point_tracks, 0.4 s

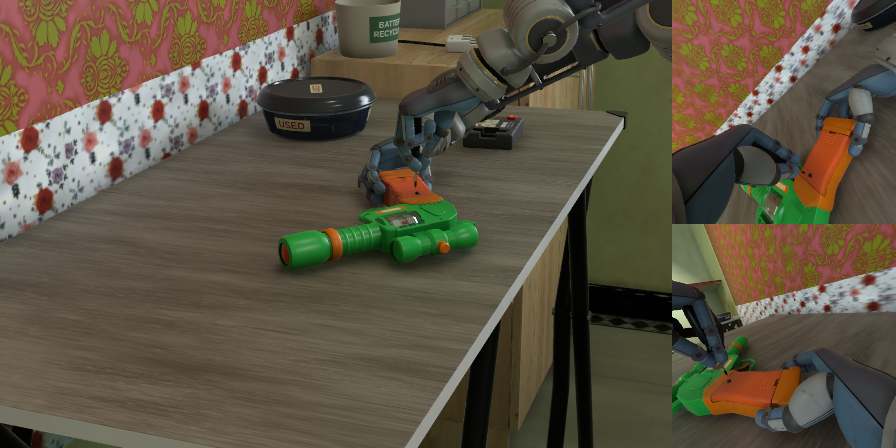R 82 -43 1419, 10 72 -69, -100 5 -9, 42, tips 12 10 105, 20 65 105, 4 65 105, -9 36 47. L 100 -76 1335, -13 91 40, 98 17 -7, 0, tips 12 -37 104, 20 -44 106, 5 -41 105, -8 -36 48. Camera 446, -2 -94 -33
0: (387.2, 126.8, 1.502)
1: (423.6, 187.8, 1.421)
2: (375.0, 190.2, 1.416)
3: (0.012, 0.010, 0.105)
4: (0.020, 0.065, 0.105)
5: (0.004, 0.065, 0.105)
6: (-0.009, 0.036, 0.047)
10: (435.0, 62.0, 1.287)
11: (426.8, 160.4, 1.335)
12: (410.2, 157.6, 1.336)
13: (0.012, -0.037, 0.104)
14: (0.020, -0.044, 0.106)
15: (0.005, -0.041, 0.105)
16: (-0.008, -0.036, 0.048)

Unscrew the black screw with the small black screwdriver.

0: (387.0, 126.9, 1.501)
1: (417.8, 188.2, 1.420)
2: (380.5, 190.0, 1.416)
3: (0.013, 0.025, 0.103)
4: (0.019, 0.057, 0.104)
5: (0.004, 0.057, 0.103)
10: (431.4, 63.4, 1.281)
11: (426.5, 161.6, 1.331)
12: (411.5, 157.2, 1.339)
13: (0.013, -0.047, 0.101)
14: (0.018, -0.038, 0.104)
15: (0.004, -0.038, 0.103)
16: (-0.008, -0.035, 0.048)
